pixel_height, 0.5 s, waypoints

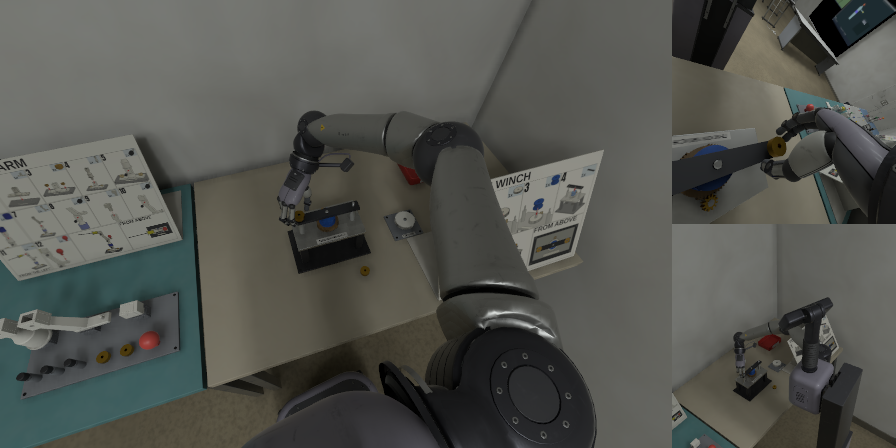R -87 573 392, 2 100 -3, -58 -2 -82, 38, tips 13 14 104, 20 65 105, 6 64 105, -8 34 56. Base. Head -24 57. Camera 744, 0 84 54, 100 0 0

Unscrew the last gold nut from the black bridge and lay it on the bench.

R298214173503566501501t500500500i500500500m500500500r500500500 B500500500 E500499
